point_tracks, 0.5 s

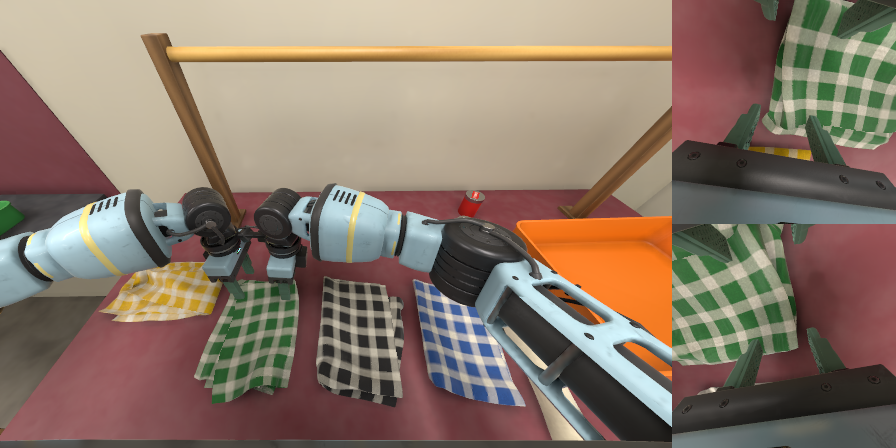R -113 139 532, -7 76 64, 1 -64 76, 59. L -219 137 534, 6 76 64, -3 64 -76, 59. Base. Head 0 45. Camera 1311, 0 -71 -70
0: (283.4, 246.6, 0.455)
1: (284.2, 296.4, 0.502)
2: (290.1, 268.4, 0.563)
10: (224.2, 245.2, 0.457)
11: (237.0, 295.2, 0.504)
12: (248.5, 267.3, 0.565)
base: (0.000, 0.000, 0.000)
head: (0.001, 0.782)

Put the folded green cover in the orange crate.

0: (284.5, 253.2, 0.469)
1: (285.5, 301.1, 0.516)
2: (291.1, 273.3, 0.577)
10: (228.0, 251.8, 0.472)
11: (239.9, 299.8, 0.519)
12: (250.7, 272.2, 0.579)
